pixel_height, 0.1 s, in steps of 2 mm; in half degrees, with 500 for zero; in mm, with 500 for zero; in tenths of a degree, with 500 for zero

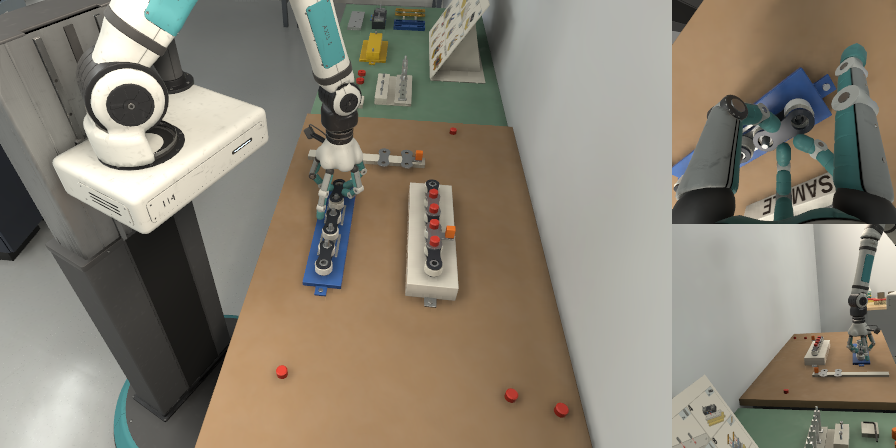R 4 727 879, -1 100 0, 99 1 -16, 24, tips 0 -20 133, 95 -31 143, 11 16 132, -12 16 132, -89 -29 145. Base. Camera 1620, 0 69 72, 100 0 0

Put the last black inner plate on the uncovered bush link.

R338191444500500500485t500504497i504498497m500495497r500497499l499500500 B500500500
